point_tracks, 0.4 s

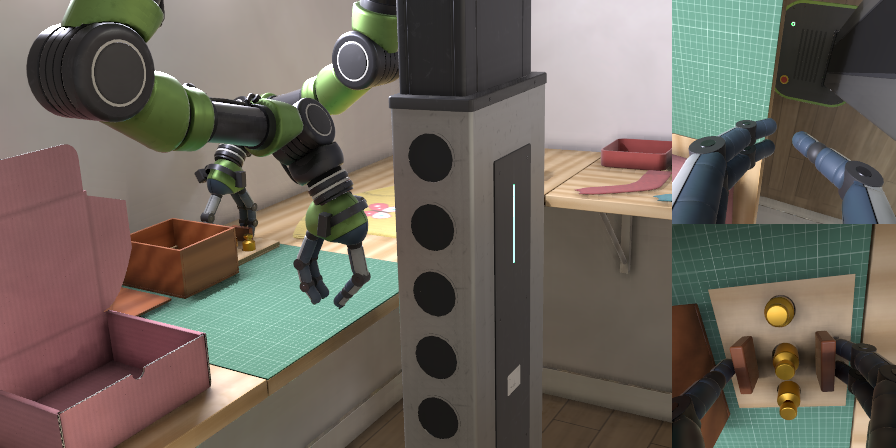R -215 21 1759, 2 97 24, 56 -21 80, 91, tips 0 -55 146, 12 54 147, -12 53 147. L -9 99 1244, -9 93 37, 86 26 -43, 16, tips 0 17 146, 12 -16 147, -12 -16 147. Base. Camera 551, -6 -96 -29
0: (225.2, 175.0, 1.730)
1: (209.8, 239.8, 1.714)
2: (246.1, 227.6, 1.803)
3: (0.000, -0.055, 0.146)
4: (0.012, 0.054, 0.147)
5: (-0.012, 0.053, 0.147)
10: (336.6, 214.5, 1.200)
11: (339.6, 296.3, 1.237)
12: (318.2, 289.0, 1.252)
13: (0.000, 0.017, 0.146)
14: (0.012, -0.016, 0.147)
15: (-0.012, -0.016, 0.147)
base: (0.000, 0.000, 0.000)

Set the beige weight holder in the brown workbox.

0: (225.3, 175.0, 1.730)
1: (214.0, 238.4, 1.723)
2: (242.5, 228.8, 1.794)
3: (0.000, -0.024, 0.143)
4: (0.012, 0.030, 0.146)
5: (-0.012, 0.029, 0.146)
10: (336.7, 214.6, 1.200)
11: (339.8, 296.4, 1.236)
12: (318.2, 289.0, 1.252)
